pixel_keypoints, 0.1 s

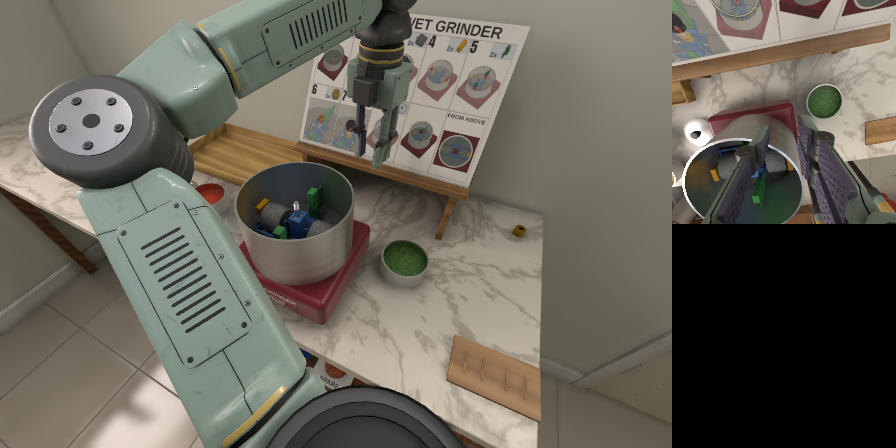R 64 -136 536, 0 69 72, 80 44 -42, 32. Base. Camera 1348, 0 -69 -73

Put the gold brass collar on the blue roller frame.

R556300507530389513564409499 B500500500
